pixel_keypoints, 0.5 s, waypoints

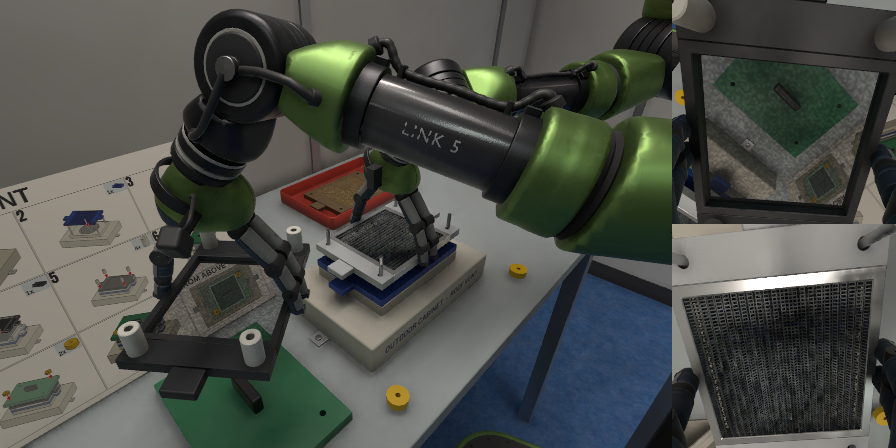R 86 17 632, 4 84 54, 68 37 -63, 126, tips 0 -77 144, 12 76 145, -12 76 145. L -115 72 418, 4 85 52, -99 -3 13, 126, tips 0 77 144, 12 -77 145, -12 -77 145. Base. Camera 467, -4 -85 -53

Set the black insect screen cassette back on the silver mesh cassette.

R554433520520508514586558522t500524507i500480506m500479506 L368449499331594499457603500t500471507i500527507m500526507 B500500500
